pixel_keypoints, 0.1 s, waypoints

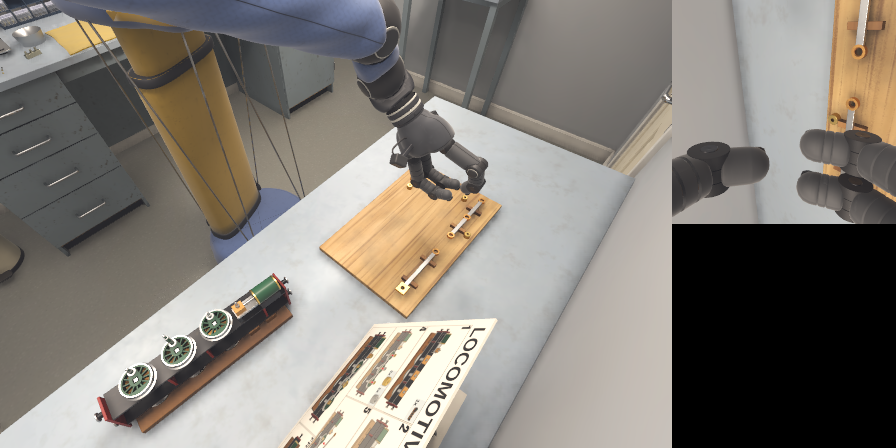R 237 -60 639, 63 70 35, -46 -4 89, 18, tips 0 -21 158, 15 19 160, -15 20 160. Camera 633, -3 -61 -79

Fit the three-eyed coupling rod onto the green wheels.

R627375515644453569627446556t500500500i500500500m500500500
